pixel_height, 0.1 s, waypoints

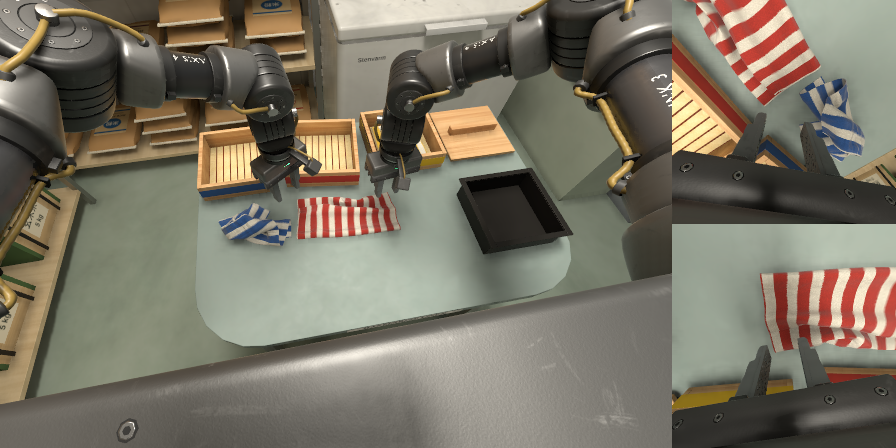R 123 612 441, 0 100 -1, -96 0 -29, 34. L -114 582 419, 0 100 0, -71 0 -70, 43. Camera 678, 0 87 49, 100 0 0

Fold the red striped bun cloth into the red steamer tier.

R385187064501499500500 L291188090501519499499
